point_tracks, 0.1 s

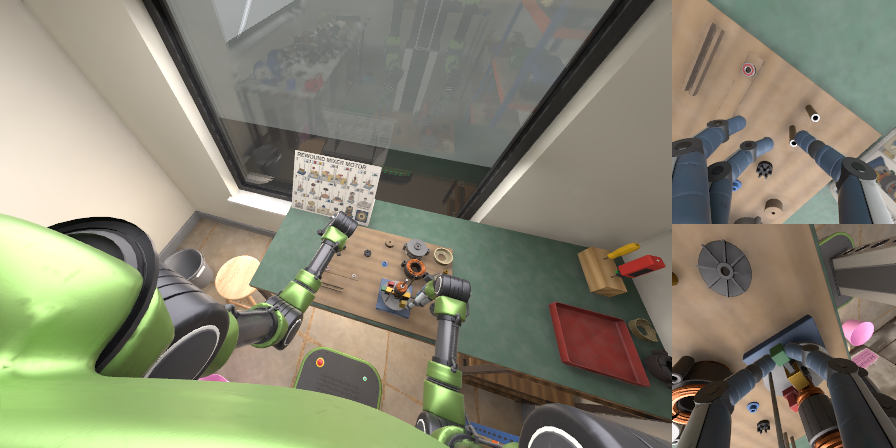R 308 277 845, -28 57 77, -64 49 -60, 36, tips 0 -18 145, 12 9 147, -12 61 146. L 10 81 962, 1 59 80, -22 -78 58, 37, tips 0 21 146, 12 -49 147, -12 -18 147. Base. Camera 947, 0 -57 -82
0: (436.9, 284.9, 0.753)
1: (419.8, 291.4, 0.862)
2: (413.6, 301.5, 0.829)
3: (0.000, -0.018, 0.145)
4: (0.012, 0.009, 0.147)
5: (-0.012, 0.061, 0.146)
10: (337.3, 225.6, 0.865)
11: (335.9, 236.5, 0.979)
12: (338.9, 247.6, 0.945)
13: (0.000, 0.021, 0.146)
14: (0.012, -0.049, 0.147)
15: (-0.012, -0.018, 0.147)
base: (0.000, 0.000, 0.000)

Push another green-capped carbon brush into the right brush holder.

0: (436.3, 284.8, 0.753)
1: (418.5, 292.6, 0.858)
2: (413.9, 299.9, 0.833)
3: (0.000, -0.014, 0.144)
4: (0.012, 0.004, 0.145)
10: (337.3, 225.6, 0.866)
11: (335.9, 236.5, 0.979)
12: (338.9, 247.6, 0.945)
